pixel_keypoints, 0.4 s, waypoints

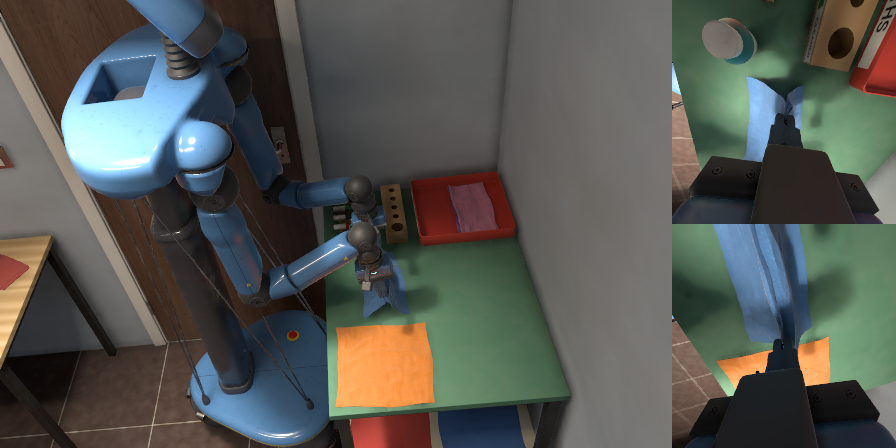R 128 186 1728, 27 69 67, 96 -21 -17, 2. L 123 55 1864, 27 69 67, 96 -21 -17, 3. Base. Camera 2217, -11 -71 -69

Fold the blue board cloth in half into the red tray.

R538544487550586486555584487 L533472488548512487544514487 B500500500
